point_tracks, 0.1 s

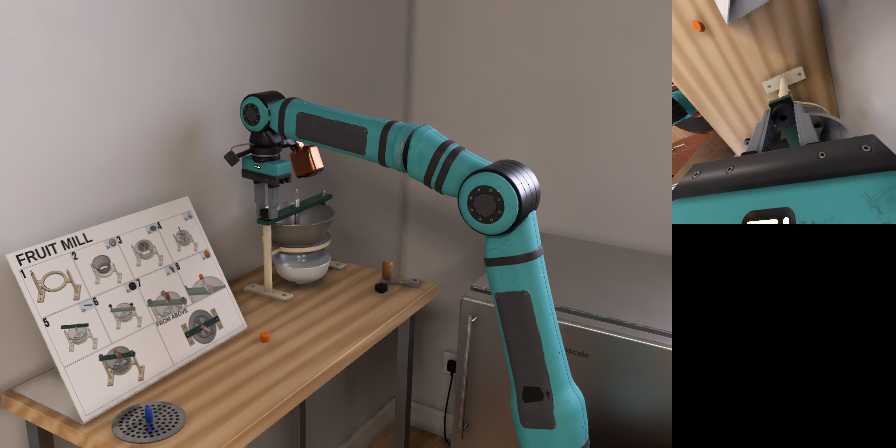R -154 -28 1637, -1 95 31, -75 -22 63, 29. Camera 689, 1 -95 -31
0: (264.9, 158.0, 1.599)
1: (273.5, 212.8, 1.622)
2: (258.5, 208.3, 1.652)

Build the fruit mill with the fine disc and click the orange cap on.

0: (264.5, 158.2, 1.600)
1: (266.8, 213.2, 1.620)
2: (264.5, 208.1, 1.656)
